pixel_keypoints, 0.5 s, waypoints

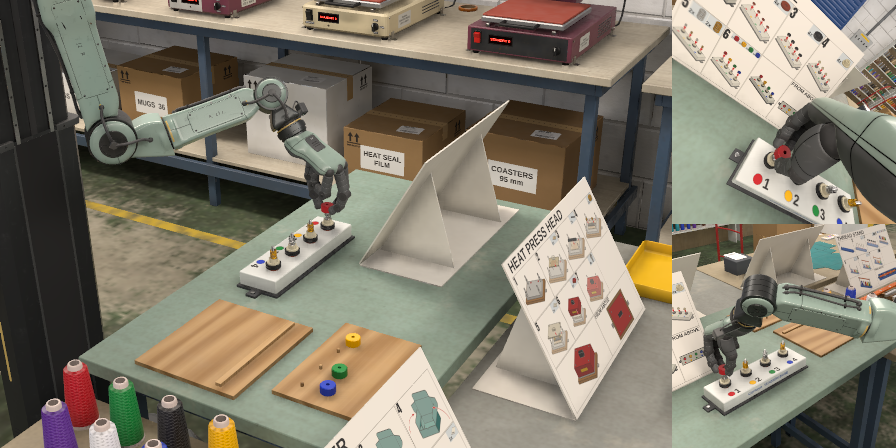R -20 -46 2147, 2 90 44, 84 22 -49, 16, tips 15 39 148, 33 70 150, 9 78 150, -13 51 68. Base. Camera 988, -2 -90 -43

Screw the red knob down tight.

R488390499481464499497470498t500499500i500501500m499500500r500500500 B500500500
